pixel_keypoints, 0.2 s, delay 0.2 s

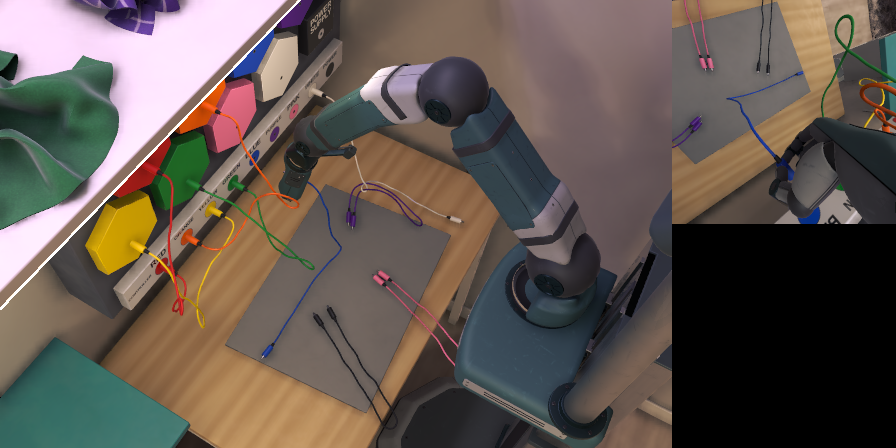R -91 -104 1499, -10 -25 96, -38 91 19, 0, tips 18 36 106, 18 57 108, 6 45 63. Base. Camera 1493, 1 -55 -83

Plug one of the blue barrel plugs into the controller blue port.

R433425516434401514430418515t502517490i504482486m500499501 B500500500
